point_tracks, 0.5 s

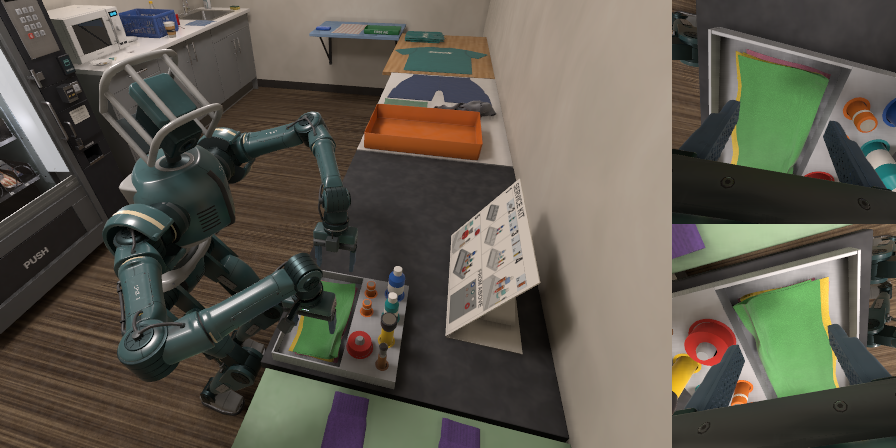R -53 239 872, 5 69 72, -97 -15 22, 82. L -1 112 1023, -1 83 56, 97 14 -20, 82. Base. Camera 863, -2 -77 -64
0: (307.2, 295.6, 0.786)
1: (333.2, 327.5, 0.861)
2: (292.6, 318.6, 0.883)
10: (334.8, 228.0, 0.956)
11: (352.3, 266.1, 1.013)
12: (317.0, 260.1, 1.034)
base: (0.000, 0.000, 0.000)

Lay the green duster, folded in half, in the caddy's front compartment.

0: (296.5, 287.3, 0.778)
1: (329.3, 321.5, 0.850)
2: (277.5, 310.2, 0.878)
10: (326.5, 221.2, 0.947)
11: (349.3, 260.9, 1.002)
12: (304.3, 253.0, 1.027)
